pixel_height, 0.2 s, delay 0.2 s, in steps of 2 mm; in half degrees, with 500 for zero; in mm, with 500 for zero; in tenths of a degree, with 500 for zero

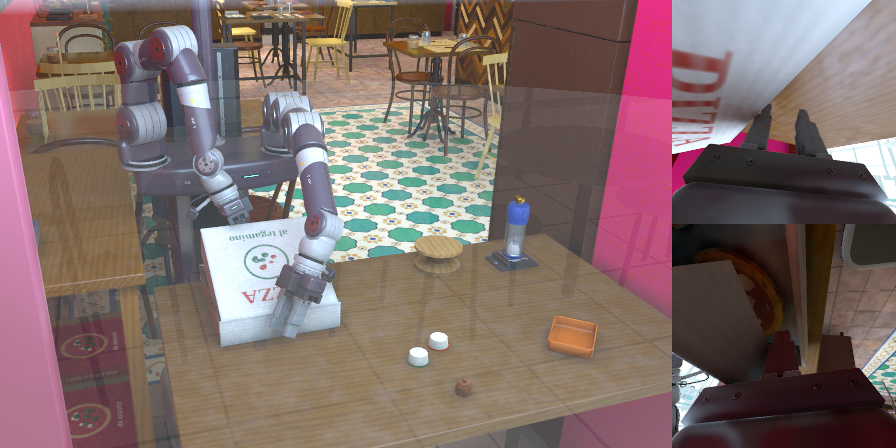R -200 709 1500, 42 90 -15, -31 30 90, 0. L -100 762 1220, -36 85 -38, 68 -3 -73, 35. Base. Camera 1610, 0 40 92, 100 -1 0

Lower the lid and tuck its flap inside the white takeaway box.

R245230460512499504500 L282327423500500500501
